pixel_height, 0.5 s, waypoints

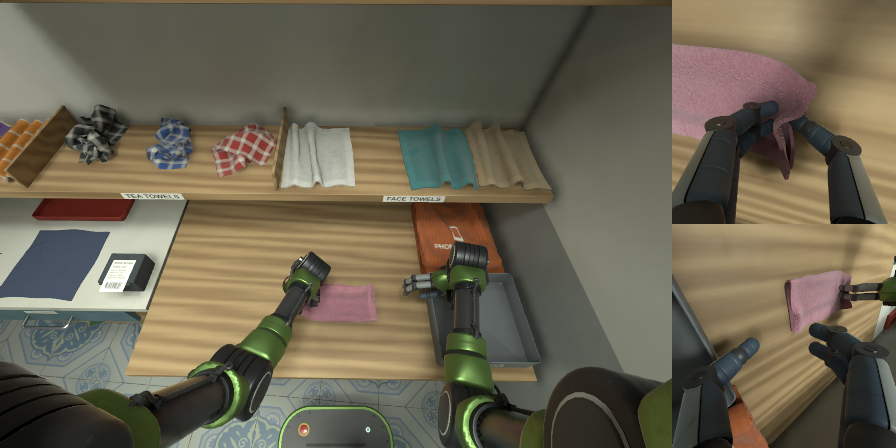R 239 875 370, -61 79 4, -79 -61 6, 55, tips 0 -36 145, 12 35 147, -12 35 147. L -96 982 383, 16 99 0, -99 16 0, 12, tips 0 14 146, 12 -15 147, -12 -14 147. Base. Head 0 54. Camera 1002, 0 81 58, 100 0 0

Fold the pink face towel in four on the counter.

R414291127500500500501t500500500i500500500m500500500 L307301017500500499488t500498500i500510500m500509500 B500500500 E500500
